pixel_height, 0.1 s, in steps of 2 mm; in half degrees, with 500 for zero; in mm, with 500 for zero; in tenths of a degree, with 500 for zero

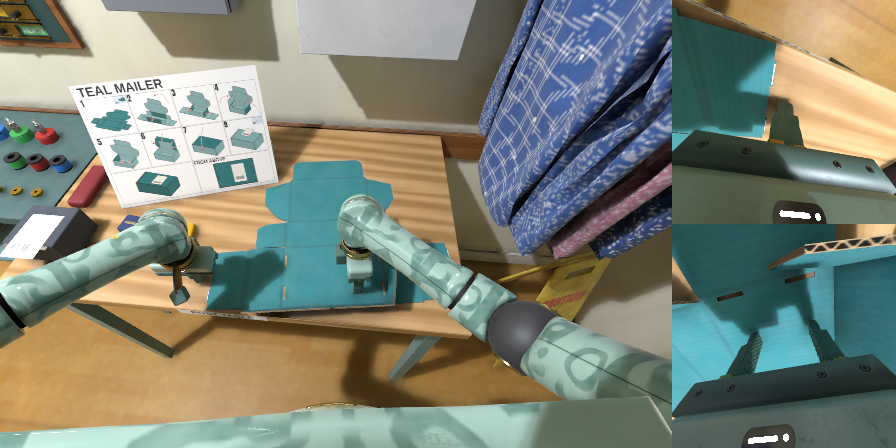R 45 642 317, 1 100 0, 5 0 -100, 65. L -307 640 308, -8 99 11, -100 -7 -4, 0. Base. Camera 1456, 0 81 58, 100 0 0

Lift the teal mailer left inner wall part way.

R355275403500500500501 L202276406500500500500 B500500500
